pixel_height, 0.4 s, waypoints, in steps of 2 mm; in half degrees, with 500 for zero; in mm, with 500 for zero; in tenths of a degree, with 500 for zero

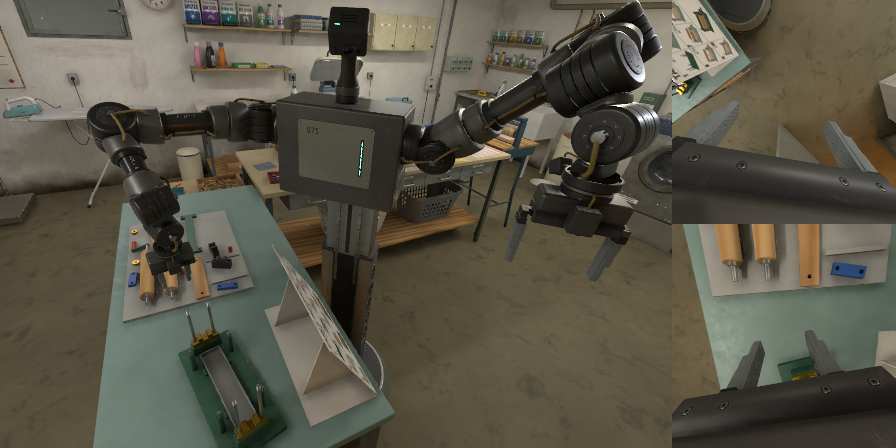R -436 657 732, -13 98 18, 82 0 57, 54. L 361 311 419, 0 100 0, 94 0 -35, 110. Base. Camera 1668, 2 52 85, 100 -5 0

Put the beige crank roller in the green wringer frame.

R160266484491508495500 L550261678 B500500500
